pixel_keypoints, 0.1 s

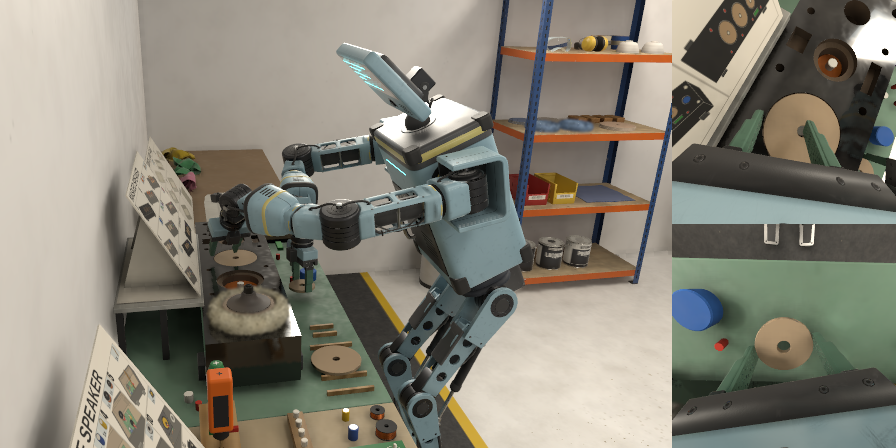R -100 172 1828, -3 94 34, 47 31 -83, 77. L -317 72 1751, -30 64 71, 87 -12 47, 57. Base. Camera 835, 3 -94 -34

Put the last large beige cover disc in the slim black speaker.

R466520496459569494471586499 L398496493404533493378539494 B500500500
